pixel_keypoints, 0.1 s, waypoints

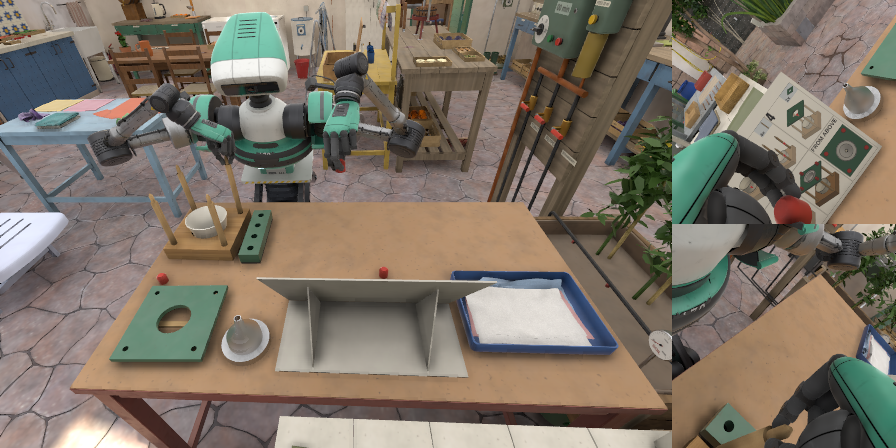R -330 -192 954, 5 80 60, 99 -13 10, 0, tips 15 36 124, 16 57 125, 7 45 63, -10 43 56, -22 42 51. L 9 -147 763, 13 85 51, 36 -52 78, 17, tips 16 -29 124, 24 -61 125, 6 -61 125, -10 -43 56, -22 -42 51. Base. Camera 696, -3 -77 -63

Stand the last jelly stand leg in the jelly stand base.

R379345500387404501394403501t501510496i501490497m500500500r500500500l501499501 L496331499504406492501410508t502479493i498510496m500511495r500500500l500500500 B499500500
